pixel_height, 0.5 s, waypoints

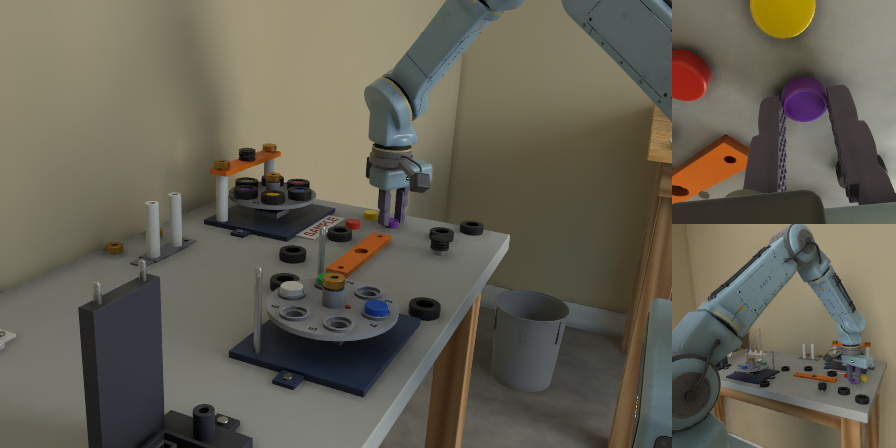R 101 348 1074, 0 100 1, 80 -1 60, 24. Base. Camera 367, 2 32 95, 100 -5 0

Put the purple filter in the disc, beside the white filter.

R381187082500489500495 B500500500
